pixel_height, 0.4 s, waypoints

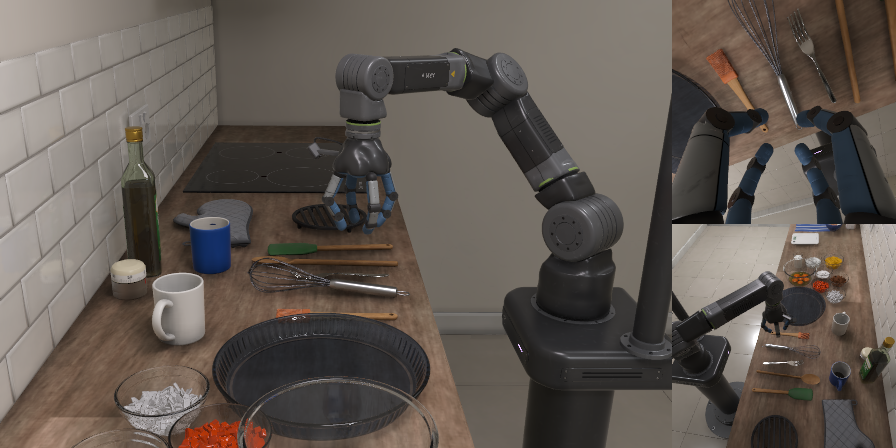R 48 411 1190, 0 100 -1, 94 0 33, 50, tips 0 -35 147, 31 0 147, 0 31 147, -31 0 147. Camera 563, 0 33 94, 100 -1 0

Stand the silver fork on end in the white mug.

R338239085500443500494t500505500i499500500m500499500r501500500
